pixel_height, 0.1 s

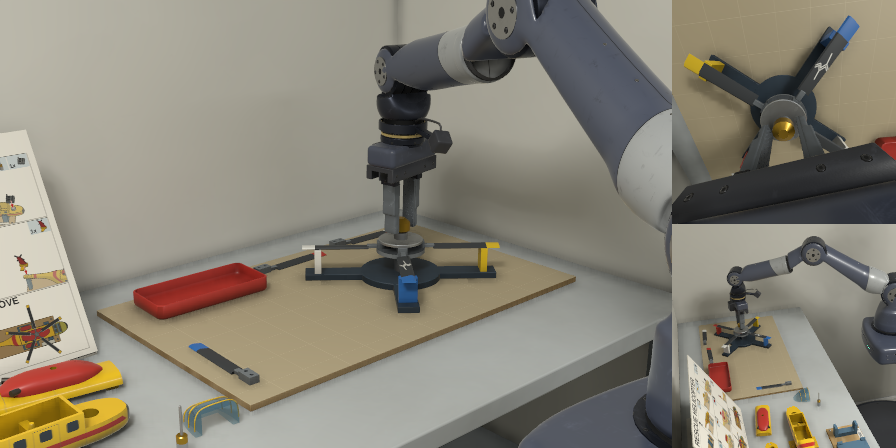R 93 438 1365, -1 100 0, -62 0 -78, 35. Base. Camera 533, 0 31 95, 100 1 0

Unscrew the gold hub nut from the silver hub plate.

R400220095500555500500 B500500500
